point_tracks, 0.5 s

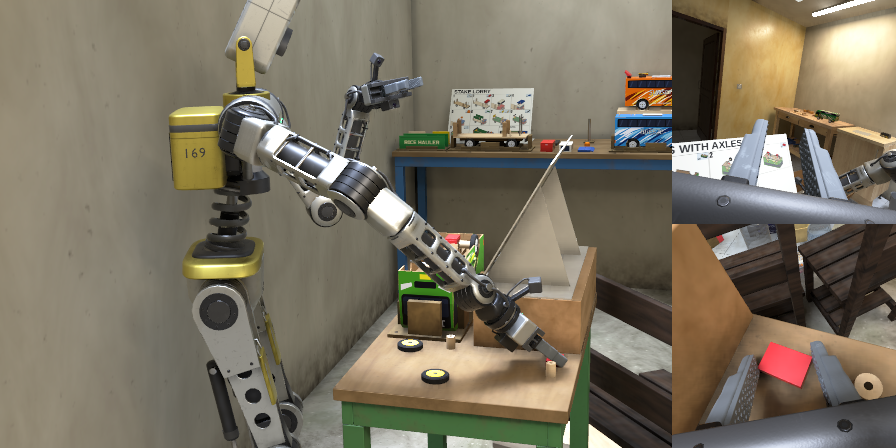R 414 249 1776, 76 59 28, 19 21 -96, 49. L 172 -321 2134, 54 -6 -84, -81 23 -53, 31. Base. Camera 665, -4 -97 -22
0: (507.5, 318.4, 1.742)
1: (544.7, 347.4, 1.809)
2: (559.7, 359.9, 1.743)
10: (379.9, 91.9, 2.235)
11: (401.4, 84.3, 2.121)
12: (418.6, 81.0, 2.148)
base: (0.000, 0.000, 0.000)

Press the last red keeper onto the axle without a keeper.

0: (500.6, 315.3, 1.739)
1: (538.8, 345.6, 1.801)
2: (551.4, 356.4, 1.745)
